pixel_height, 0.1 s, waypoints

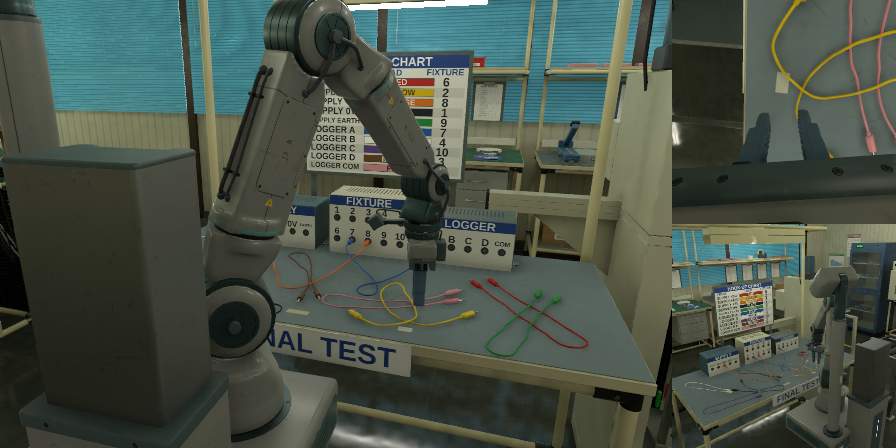R 160 391 860, 0 100 0, 11 0 99, 28. Base. Camera 466, 0 28 96, 100 0 0

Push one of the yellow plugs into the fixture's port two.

R417293077500500500500 B500500500
